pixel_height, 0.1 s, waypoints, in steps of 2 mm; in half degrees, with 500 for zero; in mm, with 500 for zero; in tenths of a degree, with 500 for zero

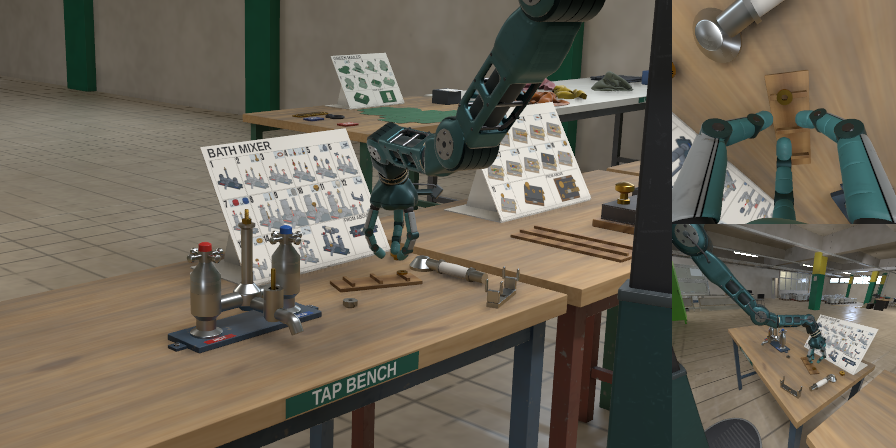R 123 540 1996, 0 100 0, -28 0 -96, 30, tips 0 -23 153, 21 12 153, -20 11 153. Base. Camera 1465, 0 24 97, 100 -1 0

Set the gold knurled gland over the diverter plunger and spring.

R390251461500500500501t500501499i501501500m500500500 B538499464
